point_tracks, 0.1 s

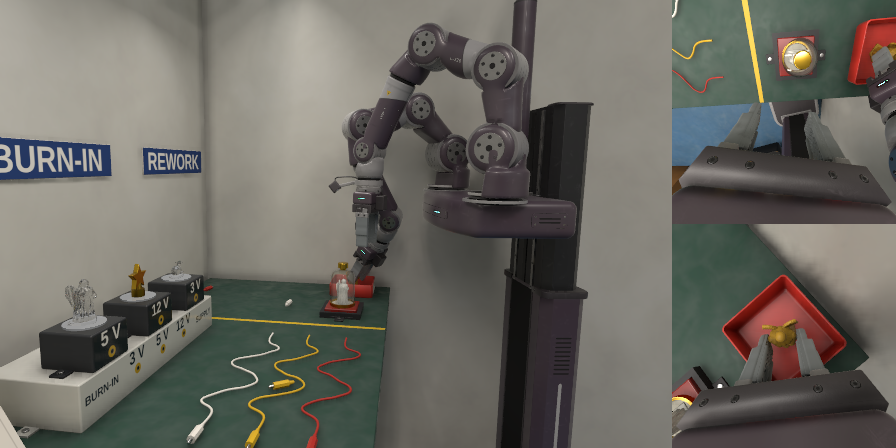R 65 162 1403, -41 80 44, 64 -10 76, 34. L 78 40 1153, -3 99 13, 39 -11 92, 61. Camera 393, 1 -99 -13
0: (373.5, 245.4, 1.350)
1: (350.7, 277.2, 1.382)
2: (361.2, 274.0, 1.424)
10: (367.4, 191.6, 1.138)
11: (370.7, 236.8, 1.190)
12: (360.3, 241.2, 1.116)

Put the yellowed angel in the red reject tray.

0: (373.6, 245.3, 1.350)
1: (348.1, 278.0, 1.372)
2: (363.9, 273.1, 1.434)
10: (367.2, 191.7, 1.138)
11: (370.6, 236.9, 1.190)
12: (360.2, 241.3, 1.116)
